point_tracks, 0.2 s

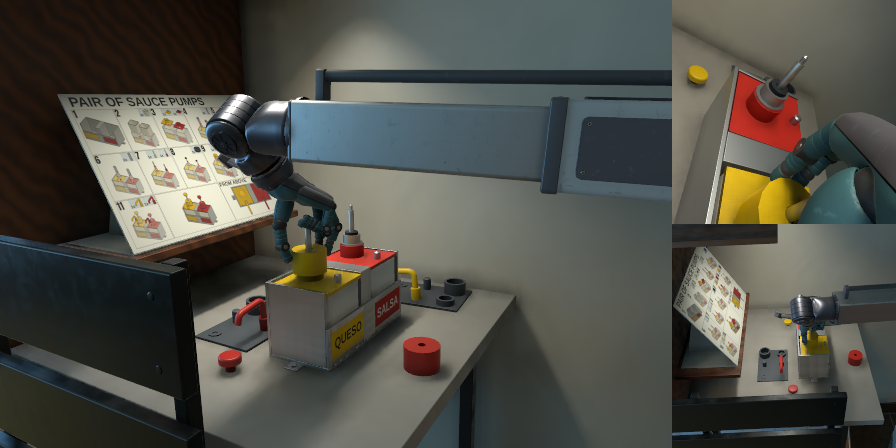R -47 42 832, 3 97 23, 83 -15 54, 49, tips 15 13 122, 24 75 123, 6 80 123, -7 29 65, -16 31 57. Base. Camera 388, -3 -98 -22
0: (302.8, 174.6, 0.805)
1: (287.0, 253.0, 0.813)
2: (324.0, 245.4, 0.851)
3: (0.015, 0.013, 0.122)
4: (0.024, 0.075, 0.123)
5: (0.006, 0.080, 0.123)
6: (-0.007, 0.029, 0.065)
7: (-0.016, 0.031, 0.057)
base: (0.000, 0.000, 0.000)

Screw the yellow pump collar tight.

0: (302.8, 174.7, 0.805)
1: (286.9, 254.7, 0.804)
2: (323.5, 244.1, 0.859)
3: (0.015, 0.008, 0.122)
4: (0.024, 0.084, 0.123)
5: (0.006, 0.086, 0.123)
6: (-0.008, 0.029, 0.069)
7: (-0.017, 0.031, 0.060)
